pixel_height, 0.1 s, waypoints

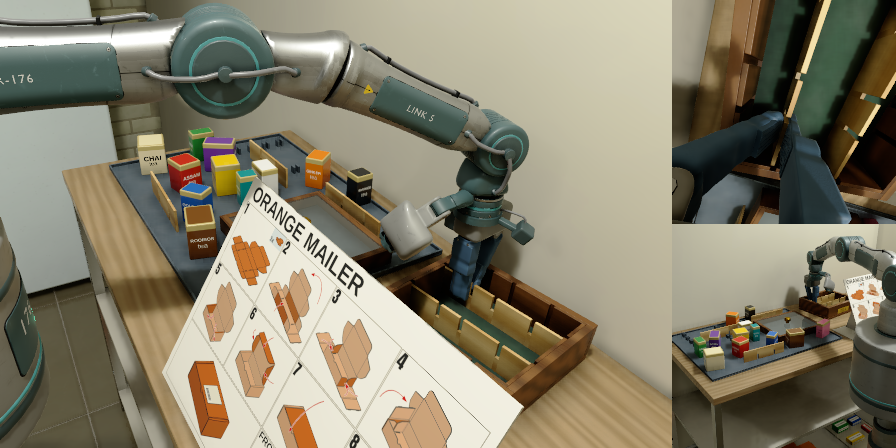R 223 523 690, -1 100 -2, -78 -2 -63, 4. Base. Camera 565, 2 51 86, 100 -4 0

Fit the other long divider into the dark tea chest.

R461287041500500500496 B500499500
